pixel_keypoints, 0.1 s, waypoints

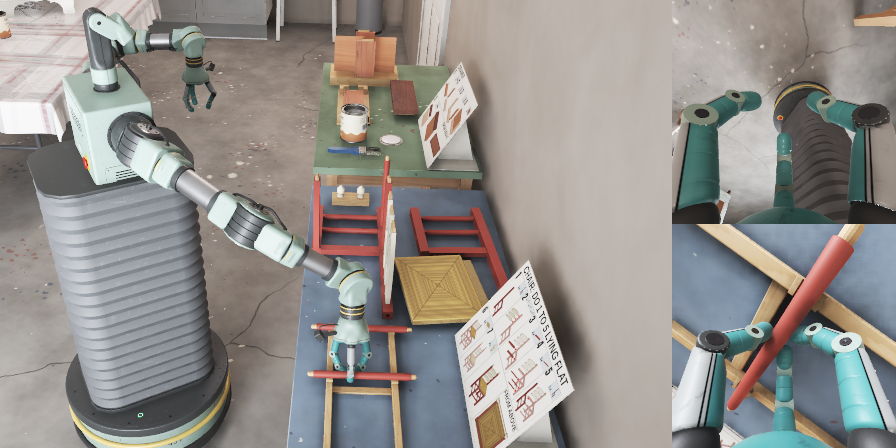R 35 366 1649, -2 97 24, 0 -24 97, 17, tips 0 -21 146, 12 8 144, -12 8 144. L -494 -427 2402, -3 83 55, 100 3 0, 53, tips 0 34 147, 30 -17 146, -30 -17 146. Base. Camera 1244, 2 -83 -56

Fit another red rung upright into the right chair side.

R516636489514707494514701485t500510496i498496499m502496499 L359274500374322500351321500t500500500i500500500m500500500 B500500500
